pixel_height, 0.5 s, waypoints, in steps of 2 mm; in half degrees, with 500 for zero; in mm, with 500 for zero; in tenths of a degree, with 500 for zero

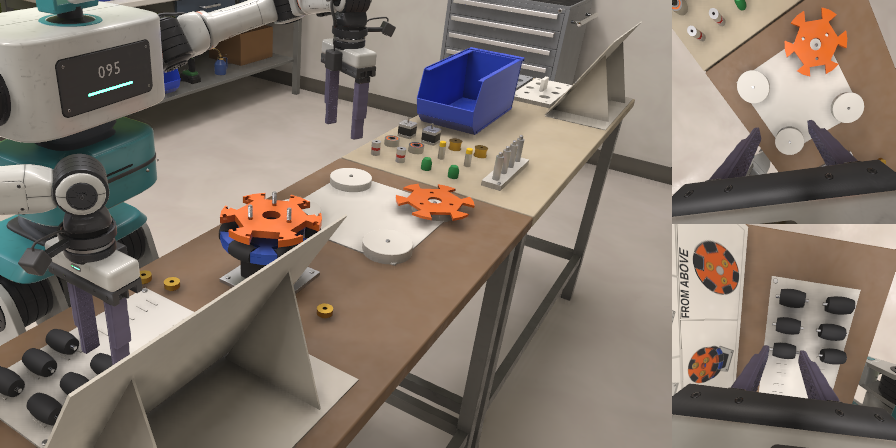R -288 610 709, 0 100 0, -84 0 55, 55. L 43 468 1285, 0 100 0, 55 0 -84, 87. Base. Camera 1520, 3 48 88, 100 -6 0

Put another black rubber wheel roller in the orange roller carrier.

R105357449500500500479 L343124526 B500500500
